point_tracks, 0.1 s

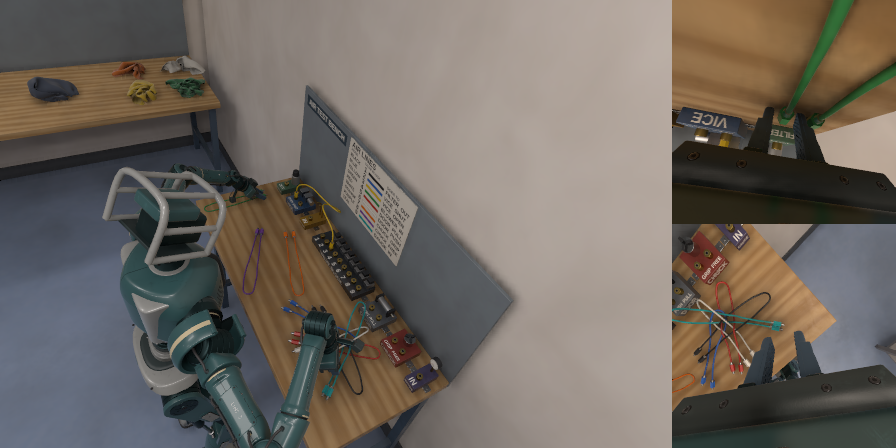R -2 385 1117, 18 70 69, -3 71 -71, 27. L -355 -138 1962, 52 30 80, -49 -66 57, 27. Base. Camera 1344, 13 -70 -70
0: (325.7, 342.3, 1.034)
1: (334.6, 356.1, 1.133)
2: (334.1, 372.4, 1.100)
10: (243.6, 184.7, 1.866)
11: (259.1, 191.2, 1.975)
12: (262.9, 197.2, 1.949)
base: (0.000, 0.000, 0.000)

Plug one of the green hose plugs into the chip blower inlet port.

0: (325.9, 341.7, 1.035)
1: (334.7, 355.6, 1.134)
2: (334.2, 371.9, 1.101)
10: (243.7, 185.7, 1.870)
11: (260.1, 194.0, 1.972)
12: (261.7, 196.6, 1.960)
